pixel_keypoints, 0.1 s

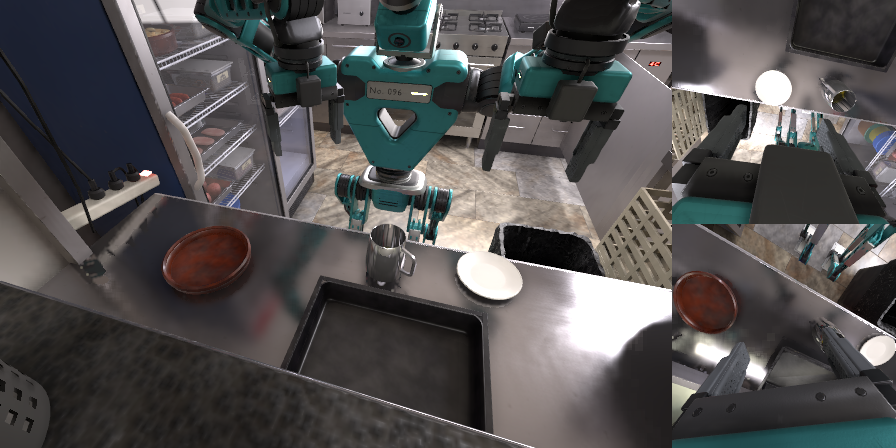R -50 -144 542, 1 71 70, 93 -26 25, 94. L 258 -80 420, 3 74 67, -96 -18 24, 94. Camera 1397, -3 -74 -67

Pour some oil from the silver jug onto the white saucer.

R477272508450394494506365526 L734263499
